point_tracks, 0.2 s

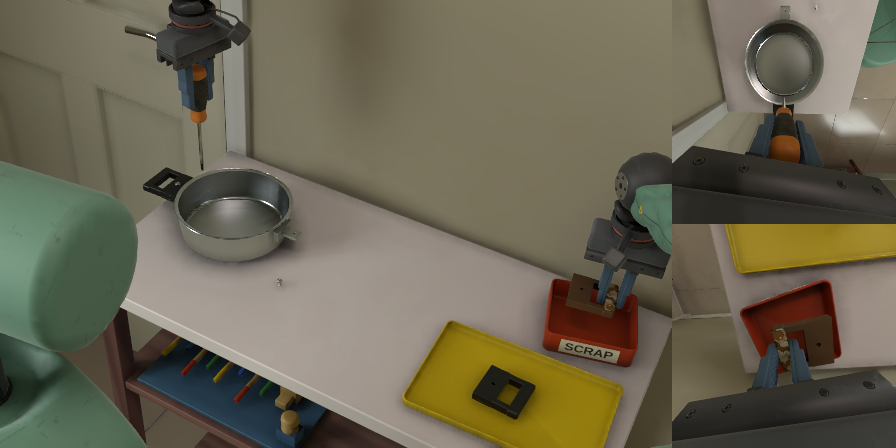R 414 108 1322, -5 78 62, -94 -25 24, 17. L -221 -204 1400, -5 78 63, -67 44 -60, 28. Base. Camera 972, 4 -78 -62
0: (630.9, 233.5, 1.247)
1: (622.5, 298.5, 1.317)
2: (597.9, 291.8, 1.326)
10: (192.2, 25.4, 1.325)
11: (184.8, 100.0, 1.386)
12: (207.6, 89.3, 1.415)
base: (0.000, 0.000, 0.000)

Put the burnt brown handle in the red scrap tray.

0: (626.4, 240.4, 1.252)
1: (613.4, 303.0, 1.325)
2: (599.8, 299.5, 1.330)
10: (192.2, 25.2, 1.325)
11: (191.5, 96.7, 1.394)
12: (201.1, 92.3, 1.406)
